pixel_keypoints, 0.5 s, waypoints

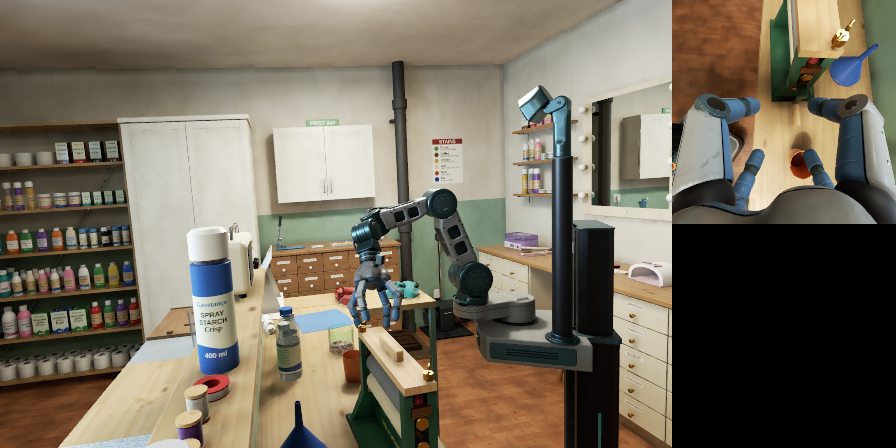R 110 257 1040, 7 89 -46, -82 31 48, 90, tips 0 -54 157, 54 0 157, 0 54 157, -54 0 158. Base. Camera 564, -6 -99 -10

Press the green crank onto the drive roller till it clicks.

R536557522564608525528626525t500500500i500500500m500500500r500500500 B500500500
